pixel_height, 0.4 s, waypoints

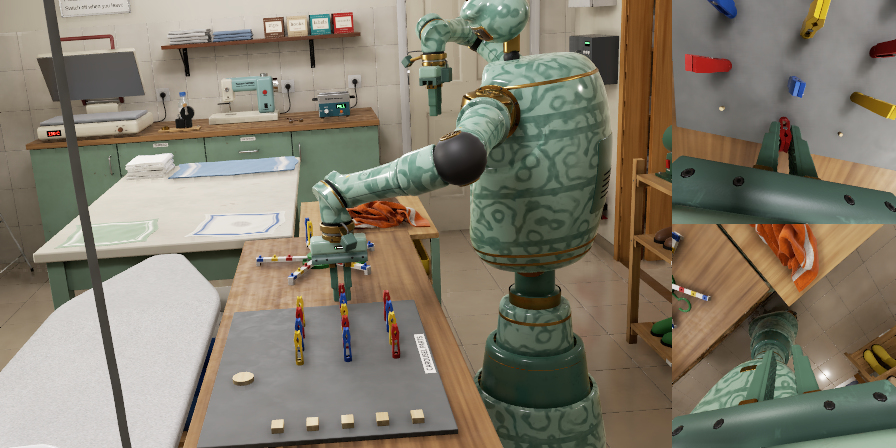R 250 270 2053, 0 100 0, 44 0 90, 21. L -24 550 1451, 0 100 -1, -100 0 -3, 12. Base. Camera 598, -2 27 96, 100 7 0

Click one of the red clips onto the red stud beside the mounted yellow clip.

R434110328 L338275080500500500488 B500500500
